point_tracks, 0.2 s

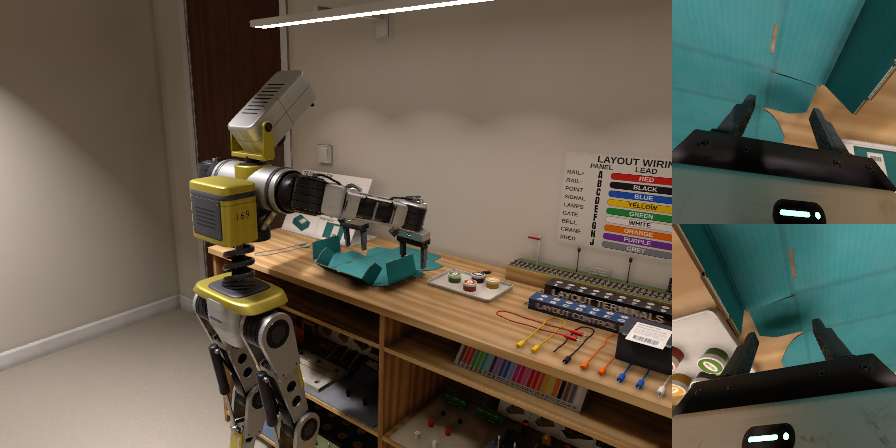R 270 132 1789, 5 94 33, -69 -21 69, 76. L 77 81 1984, 9 95 30, -69 -16 70, 76. Base. Camera 647, -1 -97 -26
0: (412.3, 228.6, 1.749)
1: (423.4, 264.3, 1.756)
2: (401.6, 257.3, 1.822)
10: (352.5, 214.4, 1.947)
11: (346.1, 241.6, 2.018)
12: (363.9, 246.3, 1.950)
base: (0.000, 0.000, 0.000)

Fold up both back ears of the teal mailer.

0: (418.0, 232.8, 1.735)
1: (427.9, 269.0, 1.746)
2: (406.0, 260.6, 1.811)
10: (347.6, 215.9, 1.968)
11: (342.4, 243.5, 2.035)
12: (360.0, 247.2, 1.967)
